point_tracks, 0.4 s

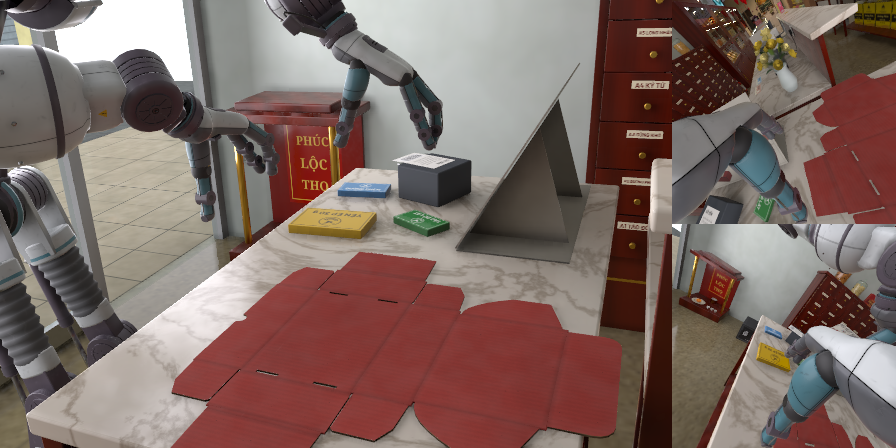R -161 -60 1077, 20 82 54, 53 -55 64, 119, tips 21 -14 152, 30 130 154, 6 130 154. L 78 -137 1061, 6 93 36, -97 -4 25, 119, tips 22 14 152, 30 -130 154, 6 -130 154. Base. Camera 482, -6 -93 -36
0: (213.0, 118.4, 1.012)
1: (206.9, 208.9, 1.032)
2: (261.2, 164.3, 1.122)
3: (0.021, -0.014, 0.152)
4: (0.030, 0.130, 0.154)
5: (0.006, 0.130, 0.154)
10: (381.5, 59.8, 1.018)
11: (341.4, 136.7, 1.078)
12: (427.8, 137.1, 1.044)
13: (0.022, 0.014, 0.152)
14: (0.030, -0.130, 0.154)
15: (0.006, -0.130, 0.154)
base: (0.000, 0.000, 0.000)

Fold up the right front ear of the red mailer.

0: (212.8, 118.5, 1.012)
1: (206.7, 209.0, 1.032)
2: (261.0, 164.3, 1.121)
5: (0.006, 0.130, 0.155)
10: (381.2, 59.7, 1.018)
11: (341.0, 136.5, 1.078)
12: (427.4, 137.0, 1.044)
base: (0.036, -0.069, -0.047)
